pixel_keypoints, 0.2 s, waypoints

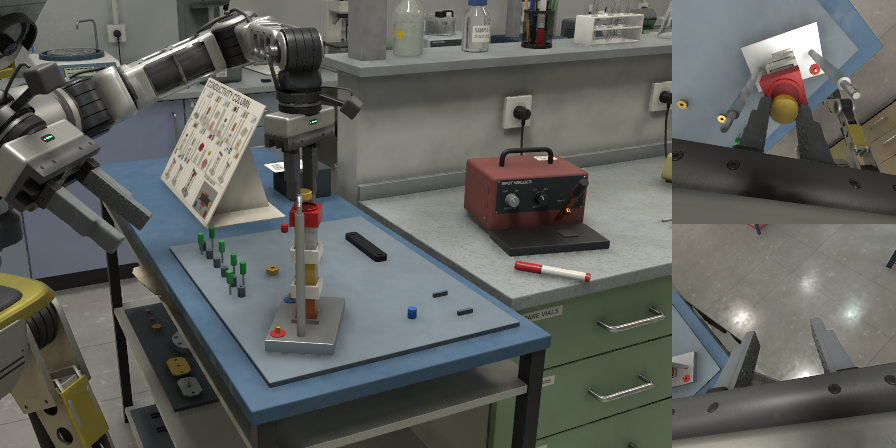R -208 2 758, 77 63 8, -18 33 -92, 55. L -52 -54 1186, 0 94 34, -60 28 -75, 28. Base. Camera 607, 0 -94 -34

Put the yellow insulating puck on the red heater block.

R190385500 L466340500459461502477450499 B500500500
